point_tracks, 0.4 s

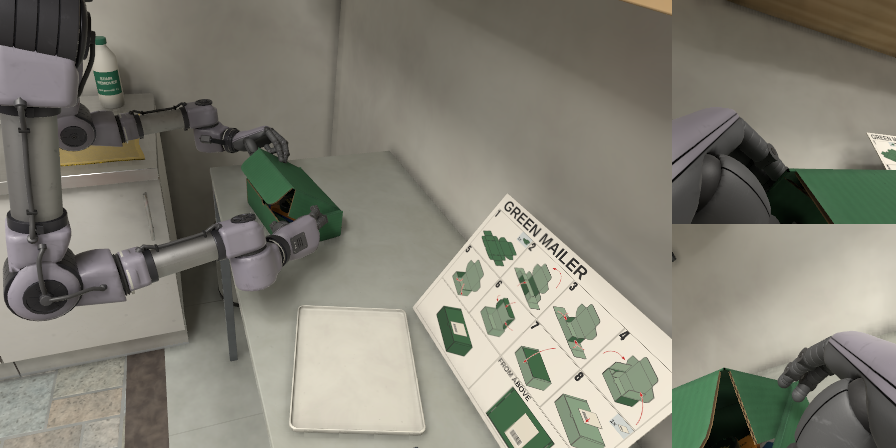R -92 -10 1058, -20 -23 95, 95 -29 13, 74, tips 15 3 125, 25 94 125, 5 91 125, -11 40 66, -27 37 59. L -143 -159 1203, 63 74 -23, -72 67 16, 15, tips 13 -25 123, 21 -54 125, 5 -56 125, -12 -43 56, -28 -40 51. Base. Camera 722, 7 -81 -59
0: (300.6, 231.7, 0.943)
1: (272.7, 224.6, 1.051)
2: (313.7, 212.3, 1.064)
3: (0.015, 0.003, 0.125)
4: (0.025, 0.094, 0.125)
5: (0.005, 0.091, 0.125)
6: (-0.011, 0.040, 0.066)
7: (-0.027, 0.037, 0.059)
10: (249.5, 126.2, 1.231)
11: (273.0, 164.2, 1.206)
12: (282.9, 154.4, 1.200)
13: (0.013, -0.025, 0.123)
14: (0.021, -0.054, 0.125)
15: (0.005, -0.056, 0.125)
16: (-0.012, -0.043, 0.056)
17: (-0.028, -0.040, 0.051)
base: (0.000, 0.000, 0.000)

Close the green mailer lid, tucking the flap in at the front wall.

0: (304.3, 231.3, 0.925)
1: (274.3, 225.8, 1.033)
2: (319.7, 211.0, 1.046)
3: (0.015, -0.002, 0.125)
4: (0.025, 0.096, 0.125)
5: (0.005, 0.096, 0.125)
6: (-0.012, 0.041, 0.065)
10: (256.2, 116.7, 1.237)
11: (265.3, 163.0, 1.216)
12: (291.5, 145.4, 1.205)
13: (0.017, -0.006, 0.124)
14: (0.024, -0.087, 0.121)
15: (0.005, -0.082, 0.123)
16: (-0.012, -0.041, 0.065)
17: (-0.027, -0.038, 0.058)
